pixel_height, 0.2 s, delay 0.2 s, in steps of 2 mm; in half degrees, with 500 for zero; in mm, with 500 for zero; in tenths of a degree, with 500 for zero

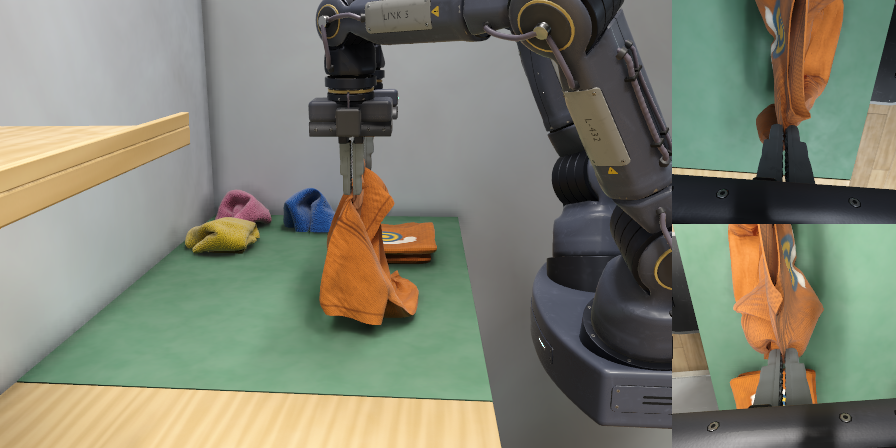R 42 197 1164, -1 100 -5, -99 0 12, 3. L 19 197 980, 1 100 5, 99 0 -12, 2. Base. Camera 1192, 0 25 97, 100 2 0

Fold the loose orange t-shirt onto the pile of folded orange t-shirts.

R342183480500500502497 L329208481501500502499 B500500500
